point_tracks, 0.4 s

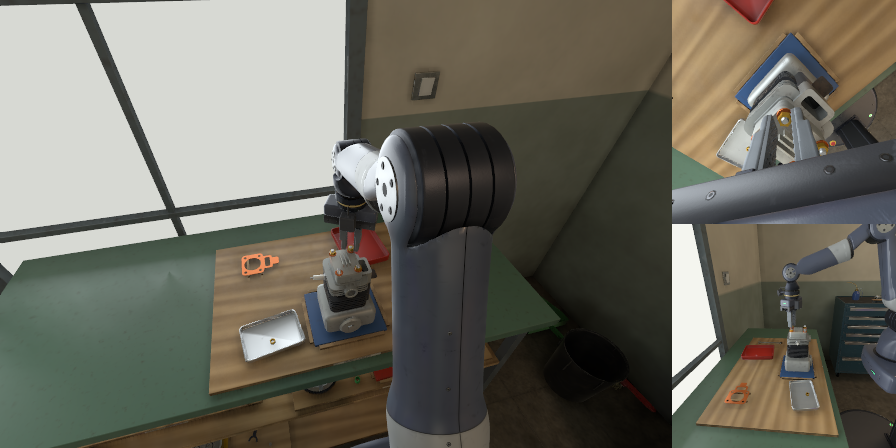R 34 47 741, 1 76 65, 97 16 -20, 18. Base. Camera 758, 0 -76 -65
0: (350.8, 201.9, 0.663)
1: (341.6, 241.8, 0.745)
2: (357.5, 244.7, 0.737)
base: (0.000, 0.000, 0.000)

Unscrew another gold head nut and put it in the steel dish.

0: (351.2, 199.0, 0.659)
1: (345.7, 234.6, 0.753)
2: (353.5, 247.7, 0.719)
